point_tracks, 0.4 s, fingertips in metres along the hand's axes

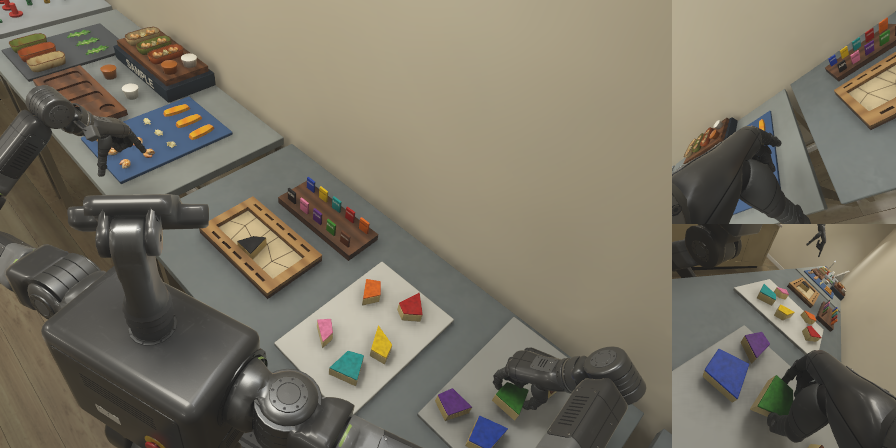R 347 333 975, -6 69 72, -76 -50 42, 27, tips 15 17 124, 16 75 126, 6 44 68, -10 40 60, -21 40 54. L -520 -156 1215, -6 69 73, -61 55 -57, 72, tips 15 12 123, 15 -106 124, 6 -43 74, -10 -40 66, -21 -39 60. Base. Camera 986, 6 -69 -73
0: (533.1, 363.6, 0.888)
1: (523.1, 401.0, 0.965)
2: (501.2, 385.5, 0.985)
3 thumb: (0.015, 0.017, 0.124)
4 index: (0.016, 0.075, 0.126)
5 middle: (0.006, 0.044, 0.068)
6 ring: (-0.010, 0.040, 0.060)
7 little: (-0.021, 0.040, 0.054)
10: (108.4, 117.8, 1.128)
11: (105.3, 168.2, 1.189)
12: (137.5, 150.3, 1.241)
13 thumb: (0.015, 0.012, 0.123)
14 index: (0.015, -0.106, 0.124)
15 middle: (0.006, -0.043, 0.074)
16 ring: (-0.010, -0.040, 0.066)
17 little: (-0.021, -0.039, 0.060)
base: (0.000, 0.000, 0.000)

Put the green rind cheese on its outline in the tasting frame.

0: (488.4, 329.3, 0.909)
1: (478.3, 366.3, 0.990)
2: (464.2, 356.4, 1.003)
3 thumb: (0.016, 0.027, 0.123)
4 index: (0.016, 0.065, 0.124)
5 middle: (0.006, 0.044, 0.065)
6 ring: (-0.010, 0.042, 0.057)
7 little: (-0.021, 0.041, 0.052)
10: (108.4, 117.9, 1.129)
11: (105.4, 168.3, 1.190)
12: (137.5, 150.4, 1.242)
15 middle: (0.006, -0.043, 0.075)
